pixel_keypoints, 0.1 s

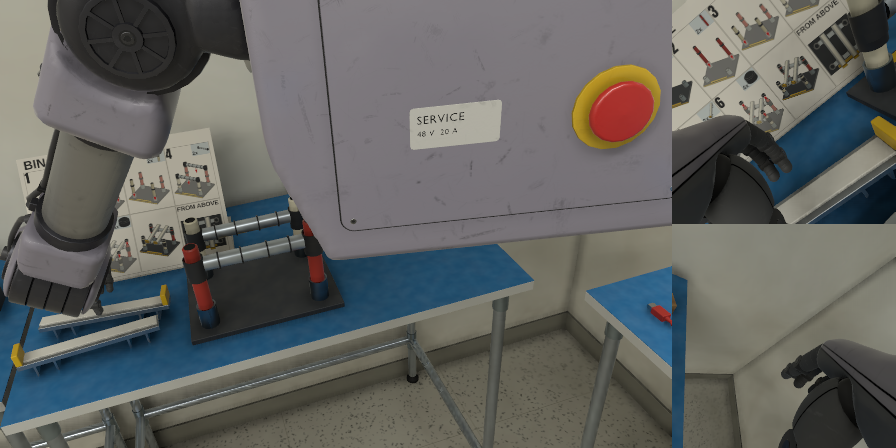R 343 -158 1066, 29 84 46, 46 -54 71, 96, tips 15 -12 123, 26 105 124, 5 106 125, -16 106 122, -40 102 103. L -458 143 1062, 9 85 52, 18 50 -85, 51, tips 15 -14 124, 23 -80 125, 5 -80 125, -11 -40 66, -27 -38 59. Base. Camera 1558, -9 -85 -53

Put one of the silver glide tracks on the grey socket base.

R664291500 L250542508267631512273602504t500495500i500505500m500505500r500500500l500500500 B500500500
